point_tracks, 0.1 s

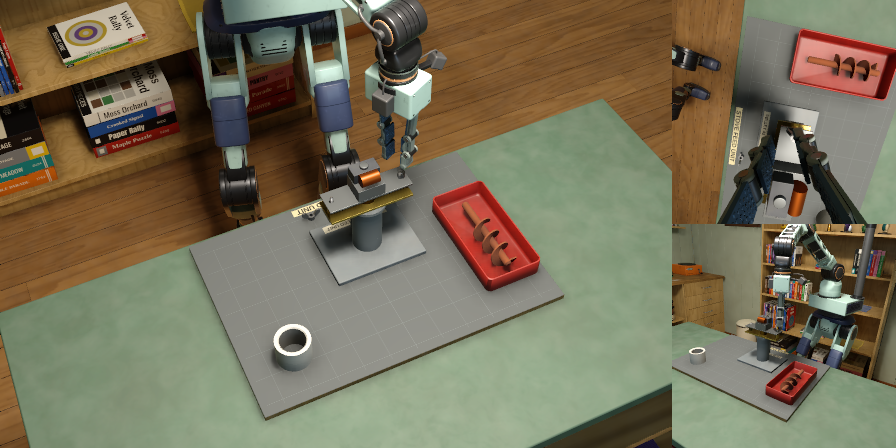R 108 -127 1634, 4 64 77, 77 47 -43, 27. Base. Camera 1388, -3 -64 -77
0: (396.9, 100.1, 1.542)
1: (385.8, 144.9, 1.644)
2: (407.2, 156.5, 1.624)
base: (0.000, 0.000, 0.000)

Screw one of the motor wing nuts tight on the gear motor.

0: (399.9, 102.7, 1.534)
1: (386.0, 150.8, 1.631)
2: (412.0, 156.0, 1.621)
